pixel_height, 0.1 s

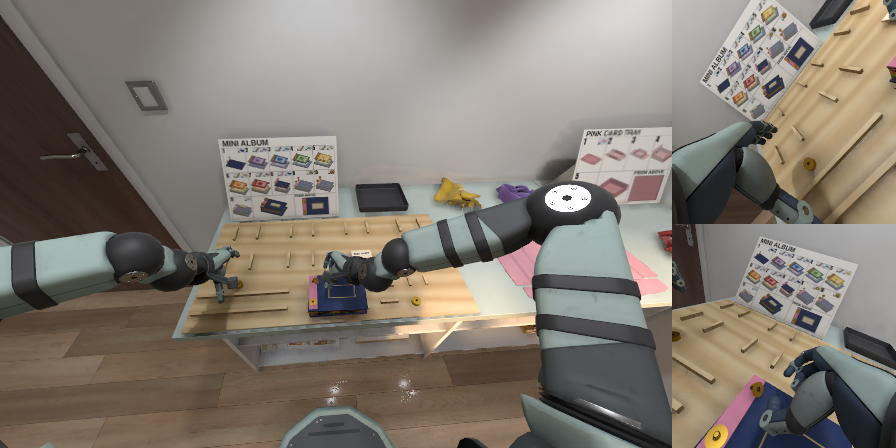R -31 532 335, -53 85 -5, -7 1 100, 19, tips 14 17 91, 14 61 92, 5 36 62, -9 34 55. L -270 498 307, -1 100 -1, 7 -1 -100, 81, tips 13 25 94, 18 -104 95, 4 -105 96, -11 -105 93. Base. Camera 615, 0 71 71, 100 0 0

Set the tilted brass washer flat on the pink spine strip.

R320276072500501500501t500499501m500500500r500500499 L229276117t500501500i500501500m500500500r500501501 B500500500
